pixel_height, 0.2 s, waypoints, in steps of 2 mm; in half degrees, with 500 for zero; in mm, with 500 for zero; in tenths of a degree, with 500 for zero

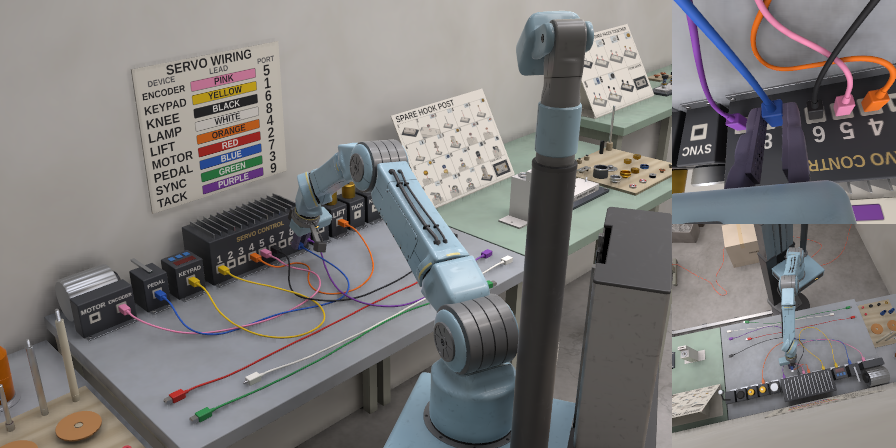R -127 837 1726, -28 90 33, -75 0 -66, 16. Base. Camera 1705, -1 41 91, 100 3 0

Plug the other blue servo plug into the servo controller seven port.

R291246427500500500484 B500500500
